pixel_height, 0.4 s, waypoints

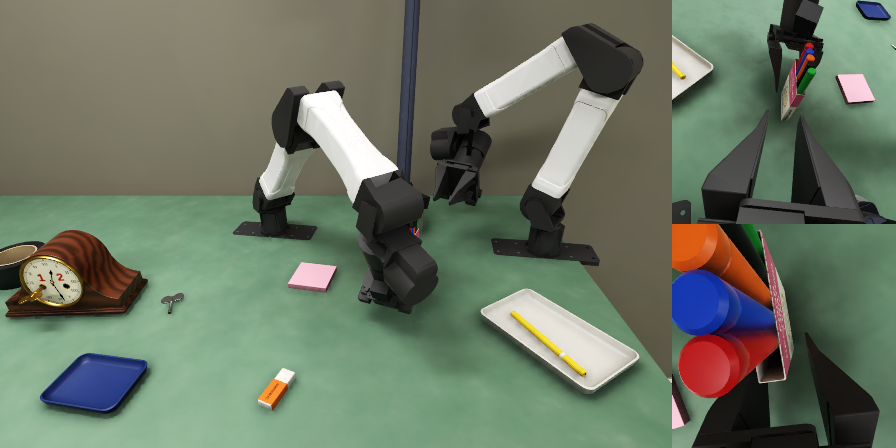R 105 431 622, 22 87 44, 90 0 -44, 40. L 189 322 712, -49 52 -69, -83 -6 55, 28. Camera 464, -2 46 89, 100 5 0

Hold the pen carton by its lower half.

R404273032500500500471 L443196142
